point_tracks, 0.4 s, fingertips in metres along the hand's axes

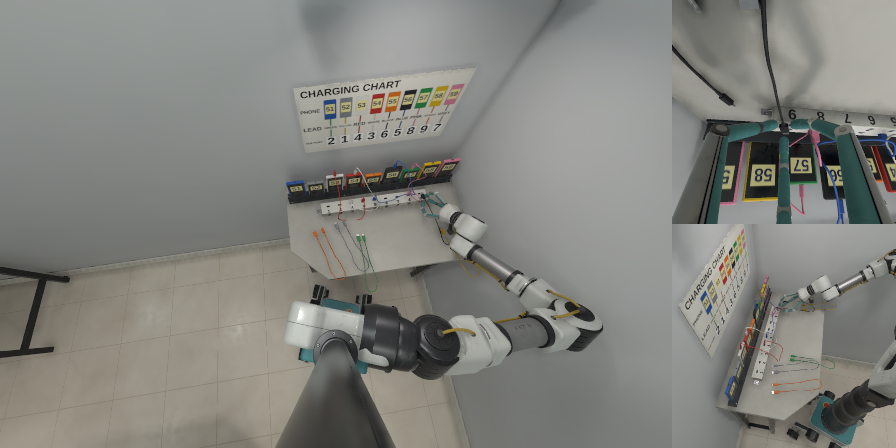R 415 -109 1141, -24 -43 87, -93 -17 -33, 22, tips 0 -17 199, 15 9 200, -15 9 200. Base. Camera 1078, -1 -36 -93
0: (442.0, 209.0, 1.036)
1: (429.7, 200.0, 1.148)
2: (422.3, 198.1, 1.134)
3 thumb: (0.000, -0.017, 0.199)
4 index: (0.015, 0.009, 0.200)
5 middle: (-0.015, 0.009, 0.200)
base: (0.000, 0.000, 0.000)

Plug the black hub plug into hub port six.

0: (443.4, 212.3, 1.051)
1: (428.2, 200.6, 1.153)
2: (424.1, 200.0, 1.144)
3 thumb: (0.000, -0.014, 0.200)
4 index: (0.012, 0.007, 0.200)
5 middle: (-0.013, 0.007, 0.199)
